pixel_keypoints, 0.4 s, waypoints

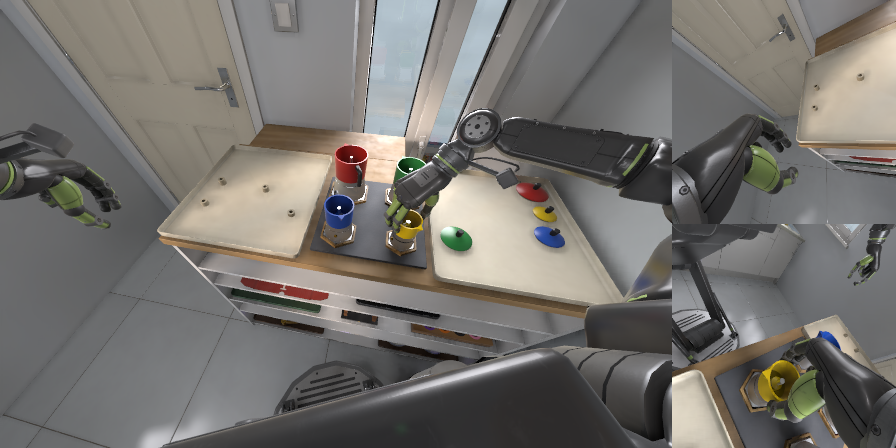R 170 -5 528, 0 64 77, -94 27 -22, 54, tips 15 11 124, 24 81 126, 6 81 126, -10 41 66, -21 39 59. L -413 -19 401, 1 63 78, 36 72 -59, 31, tips 16 -24 124, 23 -69 125, 6 -70 125, -10 -40 66, -21 -39 59. Base. Camera 501, 0 -64 -77

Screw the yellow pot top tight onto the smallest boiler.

R585437505583499480558492527t501517498i499494499m500493498r500500497l501500497 L199396499266496504273470496t500500500i500500500m500500500r500500500l500500500 B500500500
